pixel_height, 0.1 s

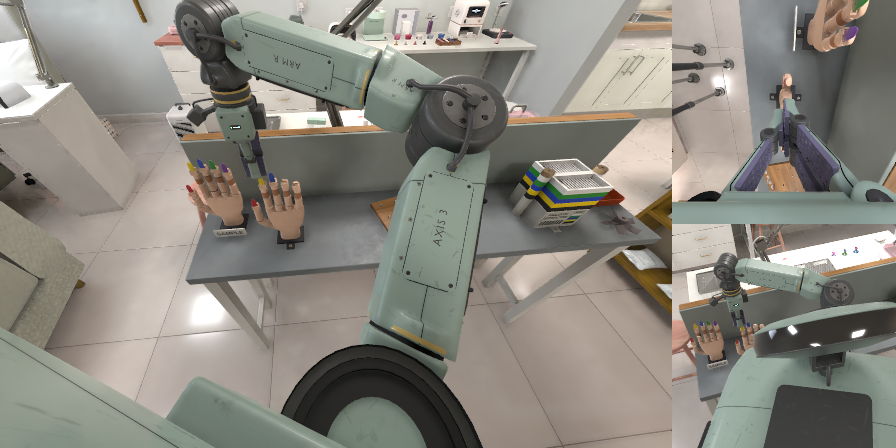R -177 323 438, 0 100 0, -13 0 99, 0. Base. Camera 565, 0 75 66, 100 0 0

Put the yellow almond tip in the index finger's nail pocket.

R254169245500500500500 B500500500
